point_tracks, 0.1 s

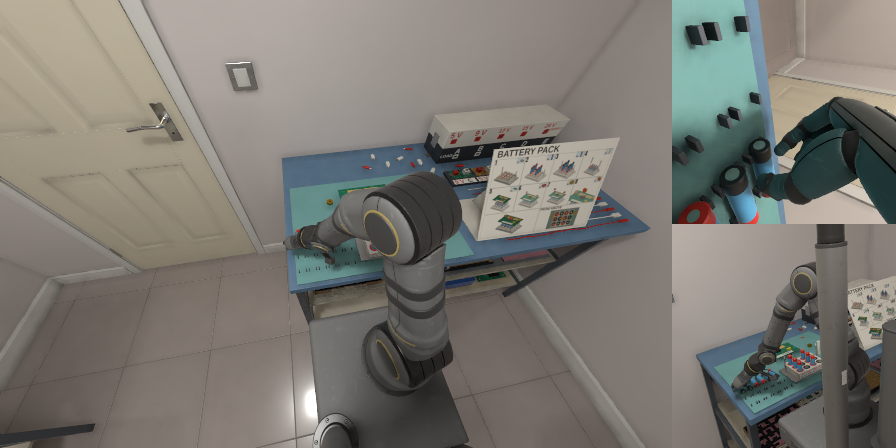R -124 52 741, 1 -9 100, -97 24 3, 12, tips 13 22 105, 13 57 105, 5 36 62. Base. Camera 652, 0 -61 -79
0: (290.0, 245.8, 0.621)
1: (302.2, 237.6, 0.740)
2: (292.8, 239.9, 0.741)
3: (0.013, 0.022, 0.105)
4: (0.013, 0.057, 0.105)
5: (0.005, 0.036, 0.062)
base: (0.000, 0.000, 0.000)

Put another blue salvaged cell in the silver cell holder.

0: (290.3, 247.9, 0.629)
1: (301.5, 239.6, 0.748)
2: (293.9, 241.5, 0.749)
3: (0.013, 0.027, 0.105)
4: (0.013, 0.053, 0.105)
5: (0.005, 0.036, 0.063)
